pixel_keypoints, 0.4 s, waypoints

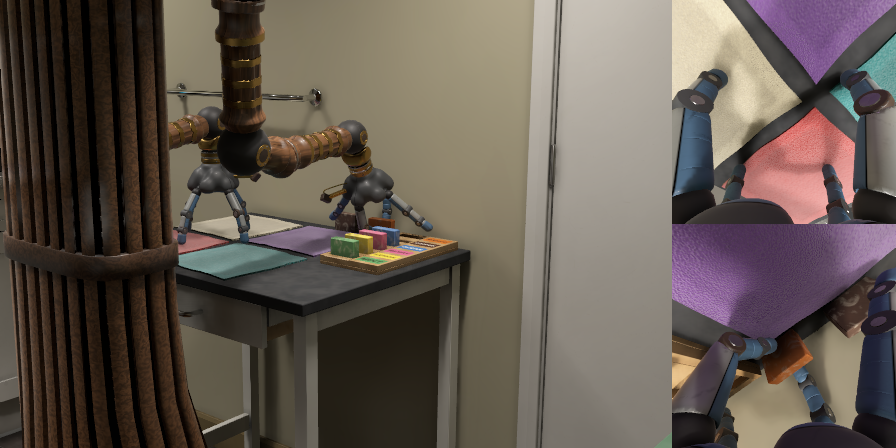R 115 4 2327, 28 76 58, 48 -64 61, 35, tips 0 -27 179, 142 0 161, 0 28 179, -144 0 159. L -314 19 2322, 0 98 20, 76 13 -64, 195, tips 0 110 179, 110 0 179, 0 -110 179, -110 0 179. Base. Camera 1327, 0 -98 -20

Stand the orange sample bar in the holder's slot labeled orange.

R530446498539504502544496494t500514494i494500505m500480490r508500507 L378442500407518500352502500 B500500500
